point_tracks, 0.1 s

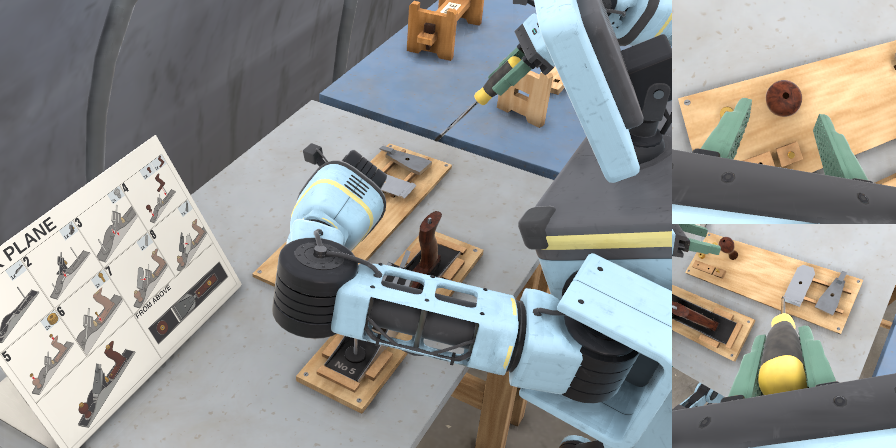R 291 -254 1519, -65 61 45, -5 -62 78, 29. L -26 -9 1490, -28 28 92, 88 -31 36, 61. Base. Camera 1025, 0 -78 -63
0: (548.8, 33.0, 1.465)
1: (500.5, 87.9, 1.500)
2: (495.1, 74.3, 1.539)
10: (339.5, 196.7, 1.380)
11: (340.4, 210.7, 1.505)
12: (299.2, 224.9, 1.476)
base: (0.000, 0.000, 0.000)

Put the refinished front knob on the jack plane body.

0: (548.9, 32.9, 1.465)
1: (498.9, 83.7, 1.512)
2: (496.7, 78.2, 1.527)
10: (337.3, 199.3, 1.394)
11: (338.3, 213.1, 1.519)
12: (297.3, 226.7, 1.489)
